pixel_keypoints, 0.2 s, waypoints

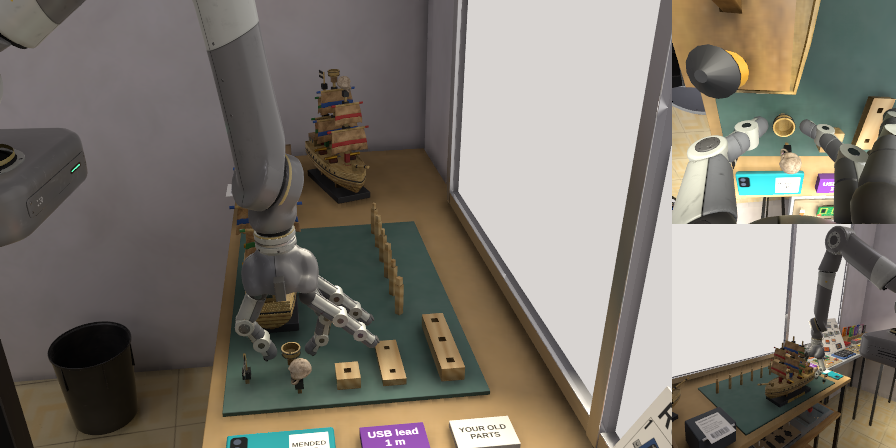R -72 189 1031, 8 90 43, 99 -11 4, 43, tips 0 -34 176, 30 125 157, 0 32 178, -30 125 157. Base. Camera 668, -3 -90 -43

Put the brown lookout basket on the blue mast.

R444581500434683500473675500t500500500i500499500m500500500r500499501
